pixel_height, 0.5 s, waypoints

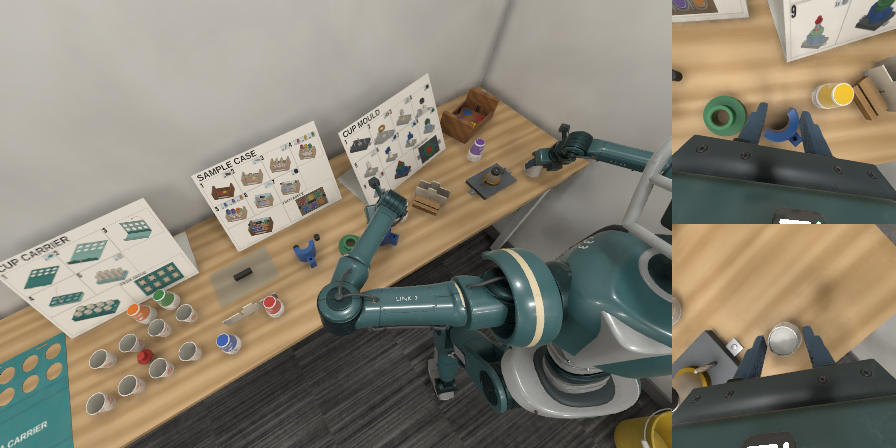R 659 895 753, 1 91 42, 100 -1 -2, 51. L 72 826 519, -7 91 41, 98 0 18, 45. Base. Camera 936, -7 85 52, 100 8 0

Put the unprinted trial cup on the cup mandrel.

R536164040500500500494 L379216109 B500500500
